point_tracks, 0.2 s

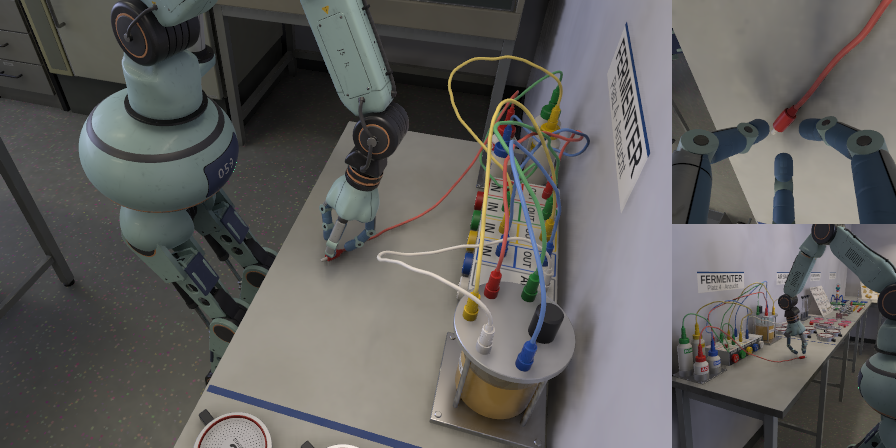R 2 35 996, -27 72 63, 59 65 -48, 31, tips 0 -24 147, 21 12 146, -20 11 147. Base. Camera 756, -1 -72 -69
0: (355.2, 192.8, 0.919)
1: (327.8, 232.9, 1.008)
2: (344.3, 251.2, 0.983)
3: (0.000, -0.024, 0.147)
4: (0.021, 0.012, 0.146)
5: (-0.020, 0.011, 0.147)
base: (0.000, 0.000, 0.000)

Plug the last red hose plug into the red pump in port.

0: (355.1, 198.6, 0.929)
1: (327.9, 237.9, 1.017)
2: (344.4, 256.2, 0.993)
